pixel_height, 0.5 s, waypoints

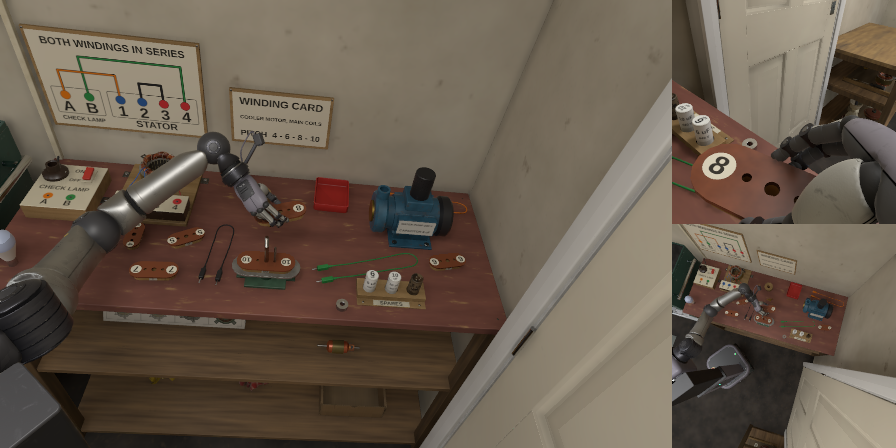R -44 744 766, 64 73 23, 29 5 -96, 43, tips 13 11 105, 20 69 105, 5 65 105, -9 35 48. Base. Camera 921, 8 71 70, 99 -12 0

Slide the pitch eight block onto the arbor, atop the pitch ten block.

R265228168499536511485t501522496i499485498m500493499r500500500 B500500500
